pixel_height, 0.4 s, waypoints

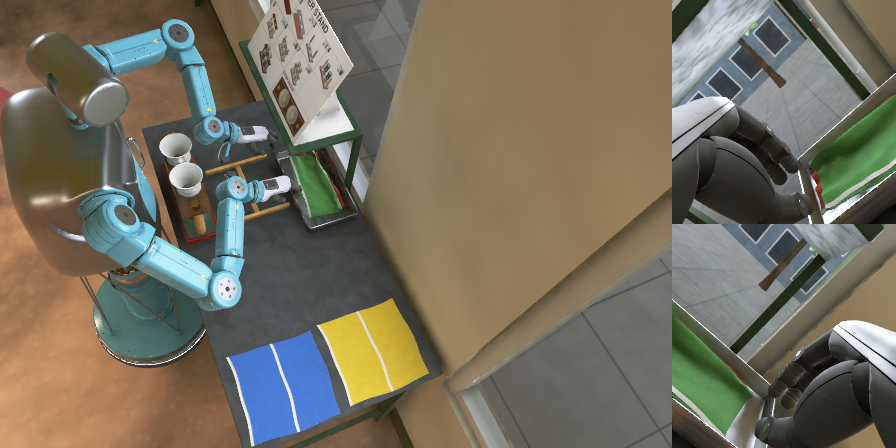R -5 1352 871, 36 92 15, 85 -39 36, 21, tips 15 29 125, 21 64 126, 4 64 125. L -80 1354 1046, 36 92 15, -85 39 -36, 20, tips 15 -29 125, 21 -64 125, 4 -64 126. Base. Camera 1500, 9 86 50, 99 -10 0

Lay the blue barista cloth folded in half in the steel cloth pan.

R283196155498500505501t500501500m500500500 L262148154498500505499t500500500i500500500m500500500 B500500500
